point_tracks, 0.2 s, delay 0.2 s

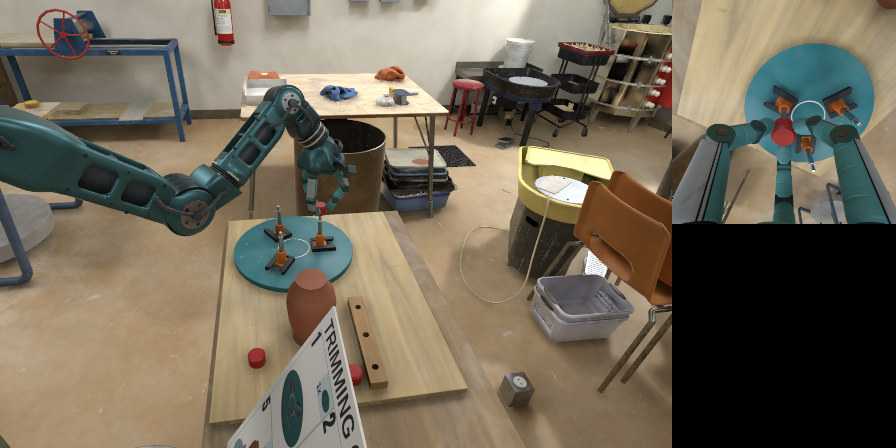R -35 -42 904, -3 83 56, -98 8 -16, 25, tips 0 -21 152, 18 10 151, -18 10 151. Base. Camera 608, 3 -83 -56
0: (319.6, 155.0, 0.837)
1: (329.1, 203.7, 0.908)
2: (309.3, 205.1, 0.901)
3: (0.000, -0.021, 0.152)
4: (0.018, 0.010, 0.151)
5: (-0.018, 0.010, 0.151)
base: (0.000, 0.000, 0.000)

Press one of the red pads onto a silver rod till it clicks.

0: (319.3, 159.3, 0.842)
1: (325.6, 207.7, 0.912)
2: (312.4, 208.6, 0.907)
3: (0.000, -0.012, 0.148)
4: (0.006, 0.004, 0.146)
5: (-0.007, 0.004, 0.146)
